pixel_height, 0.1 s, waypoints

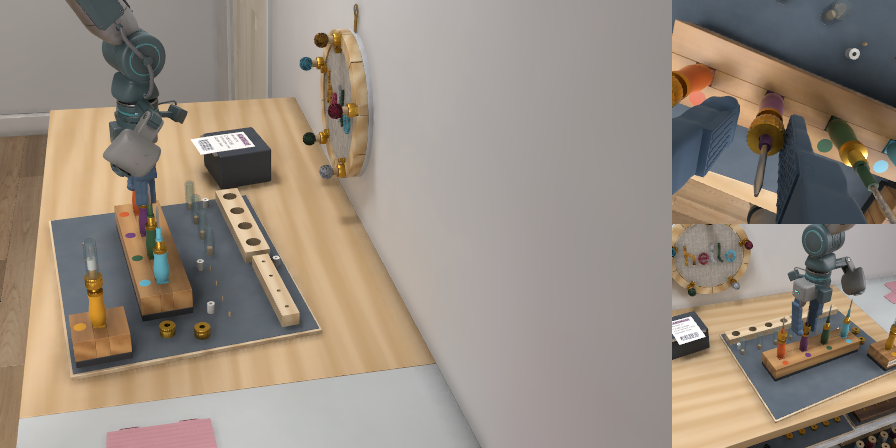R -290 688 1245, 0 100 0, 43 0 -90, 33. Base. Camera 822, 2 51 86, 100 -4 0

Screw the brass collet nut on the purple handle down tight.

R144195134500501500500 B500500500
